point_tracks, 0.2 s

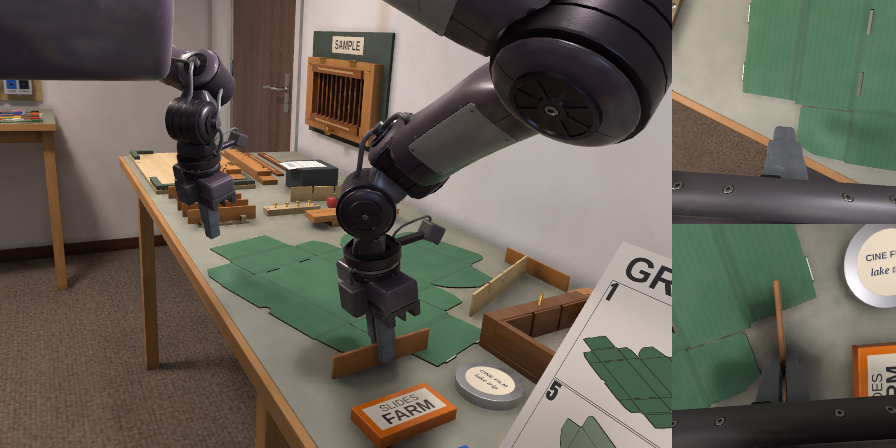R 61 163 710, 12 90 42, 53 30 -80, 4. L -220 11 967, 2 83 56, 73 38 -58, 0. Base. Camera 394, 7 -95 -31
0: (373.5, 268.6, 0.660)
1: (376.6, 343.5, 0.720)
2: (387.5, 352.3, 0.701)
10: (200.6, 169.6, 0.899)
11: (214.6, 231.2, 0.961)
12: (207.9, 226.9, 0.972)
base: (0.000, 0.000, 0.000)

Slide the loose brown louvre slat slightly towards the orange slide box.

0: (372.3, 265.6, 0.654)
1: (376.4, 342.0, 0.712)
2: (385.7, 349.5, 0.696)
10: (200.5, 169.6, 0.899)
11: (214.5, 231.2, 0.961)
12: (207.8, 226.9, 0.972)
